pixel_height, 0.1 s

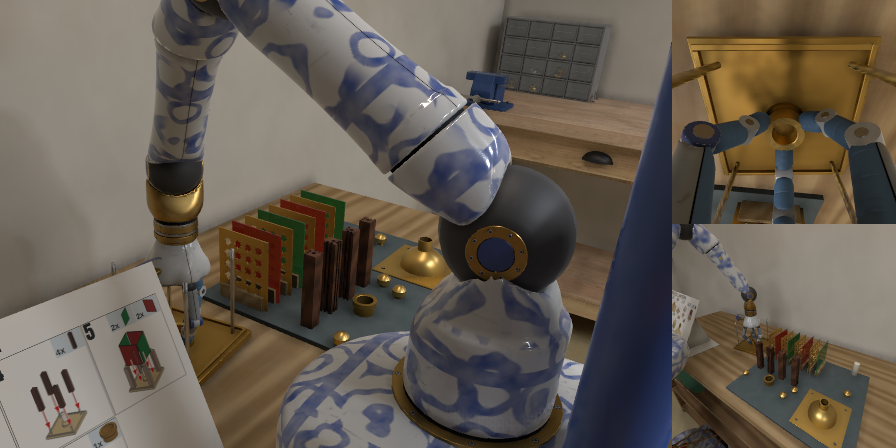R -202 504 760, -1 100 -1, -61 0 79, 30, tips 0 -23 146, 21 12 146, -19 11 147. Base. Camera 542, 2 39 92, 100 -6 0

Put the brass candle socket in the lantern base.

R178328038500500500506t500497500i502501500m497502500
